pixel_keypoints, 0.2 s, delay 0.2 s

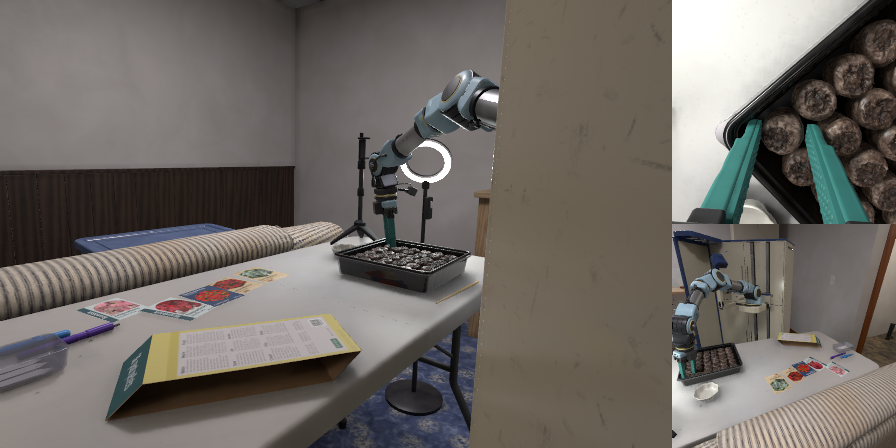R 166 62 1222, 12 97 19, 12 18 -98, 39. Camera 313, 2 -98 -17

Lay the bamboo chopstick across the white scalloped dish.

R551460496552516493556521500
